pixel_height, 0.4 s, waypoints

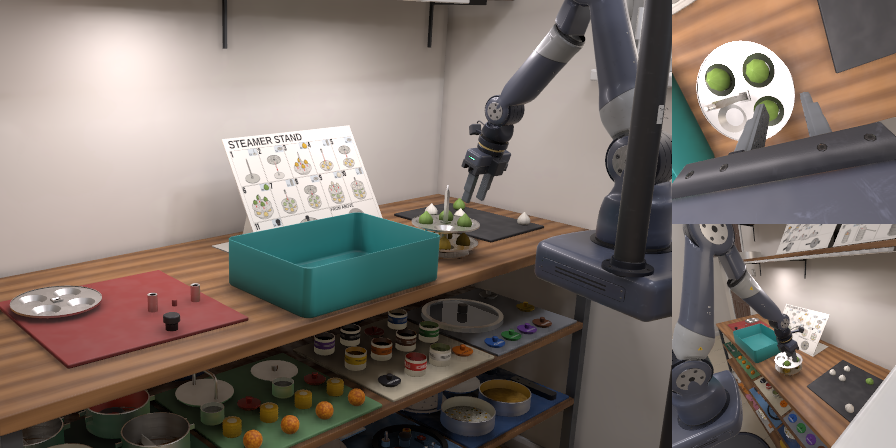R 342 405 1831, -20 95 24, 78 0 63, 41. Base. Camera 543, 1 26 97, 100 -3 0

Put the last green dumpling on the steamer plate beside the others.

R475184132501508500505 B500500500
